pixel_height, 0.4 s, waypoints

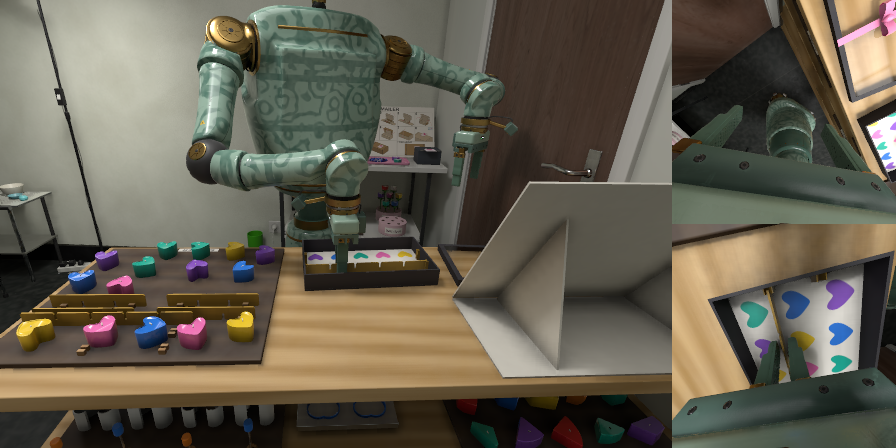R 19 343 635, 1 100 0, -12 0 99, 13. L 350 217 906, -1 100 0, -66 -1 -75, 110. Base. Camera 366, 1 37 93, 100 -2 0

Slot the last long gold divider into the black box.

R339249060500501501500 L465177149500500499500 B500500500
